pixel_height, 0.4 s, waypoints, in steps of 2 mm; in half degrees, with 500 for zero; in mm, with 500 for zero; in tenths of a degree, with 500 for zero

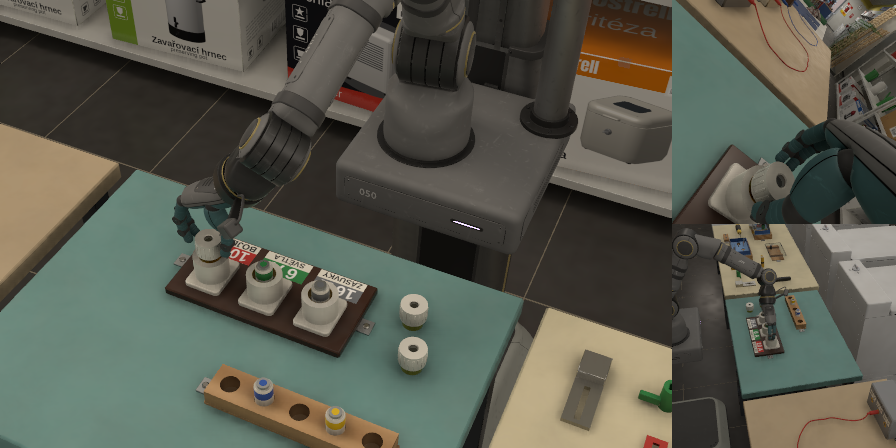R -159 849 850, 0 100 0, -84 0 54, 43, tips 13 12 105, 18 66 106, 4 67 105. Base. Camera 1775, 0 69 72, 100 0 0

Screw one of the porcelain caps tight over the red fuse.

R207240463500396500501t500499500i500501500m500501500 B500500500
